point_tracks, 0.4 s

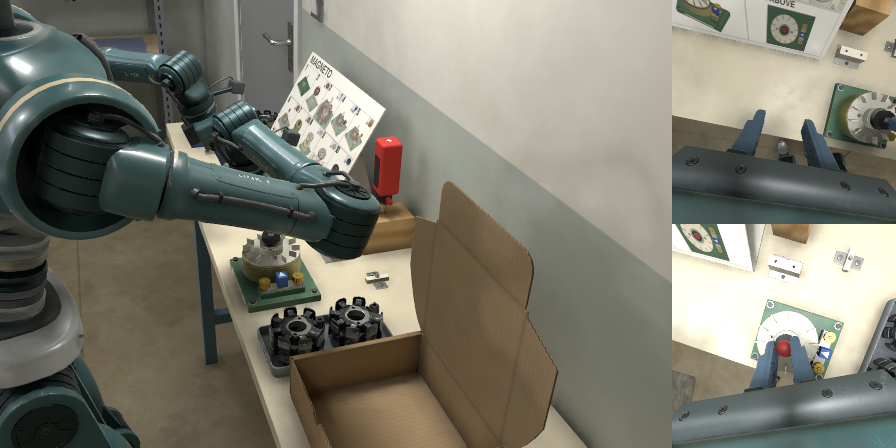R -116 -9 1221, 19 70 69, 76 34 -56, 17. L -211 -113 1347, 32 76 57, 33 47 -82, 47. Base. Camera 720, 3 -87 -49
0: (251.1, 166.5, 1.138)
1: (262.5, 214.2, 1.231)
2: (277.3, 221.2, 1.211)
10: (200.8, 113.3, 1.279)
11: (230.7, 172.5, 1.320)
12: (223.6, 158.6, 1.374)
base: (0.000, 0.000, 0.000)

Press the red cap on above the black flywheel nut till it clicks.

0: (252.2, 170.3, 1.141)
1: (264.6, 218.7, 1.231)
2: (275.8, 224.1, 1.216)
10: (200.8, 113.2, 1.279)
11: (230.7, 172.4, 1.320)
12: (223.6, 158.5, 1.375)
